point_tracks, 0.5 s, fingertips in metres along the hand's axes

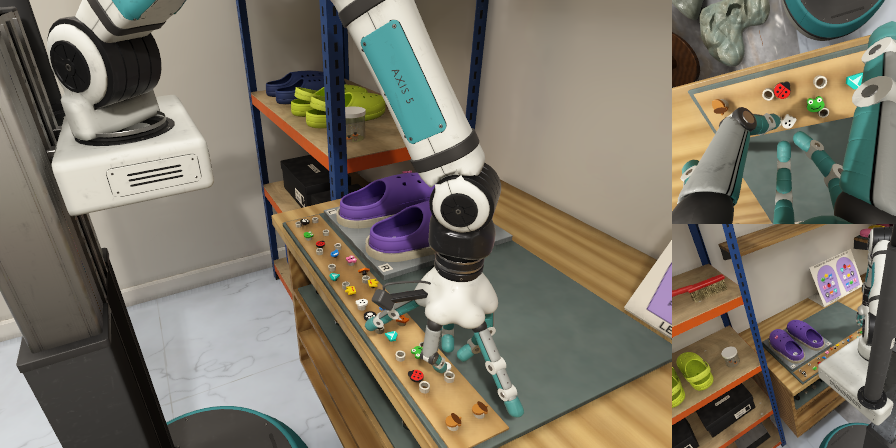R 161 186 650, 5 87 49, 69 -38 61, 25, tips 0 -21 147, 113 -37 129, 12 17 146, -12 17 146, -113 -36 129. Base. Camera 541, -5 -87 -49
0: (455.2, 286.1, 0.591)
1: (439.5, 362.6, 0.637)
2: (456.6, 344.9, 0.664)
3 thumb: (0.000, -0.021, 0.147)
4 index: (0.113, -0.037, 0.129)
5 middle: (0.012, 0.017, 0.146)
6 ring: (-0.012, 0.017, 0.146)
7 little: (-0.113, -0.036, 0.129)
base: (0.000, 0.000, 0.000)

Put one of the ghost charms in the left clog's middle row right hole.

0: (454.8, 285.1, 0.593)
1: (439.2, 361.3, 0.639)
2: (456.3, 343.8, 0.666)
3 thumb: (0.000, -0.020, 0.146)
5 middle: (0.012, 0.016, 0.146)
7 little: (-0.113, -0.036, 0.130)
